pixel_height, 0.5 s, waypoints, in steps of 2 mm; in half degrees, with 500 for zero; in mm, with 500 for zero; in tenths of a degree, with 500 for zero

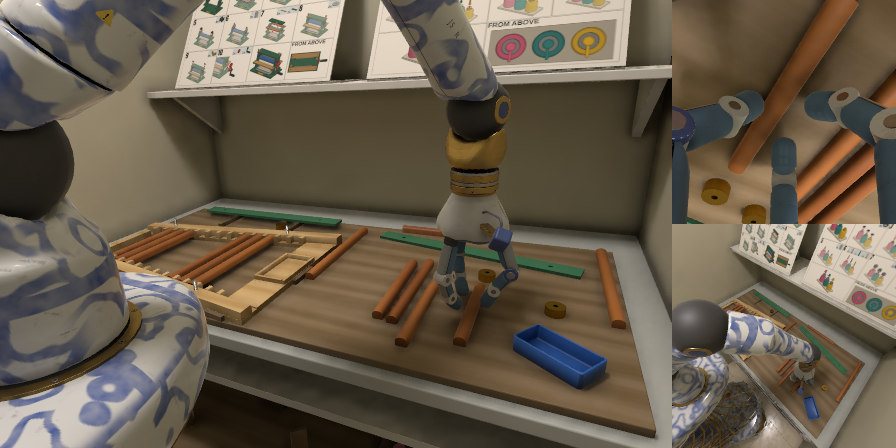R 169 300 545, 0 100 0, -90 0 45, 31, tips 0 -23 147, 20 12 146, -20 12 146. Base. Camera 1147, -2 32 95, 100 5 0

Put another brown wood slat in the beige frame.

R466305413500500500501t500500500i500500500m500500500 B500500500
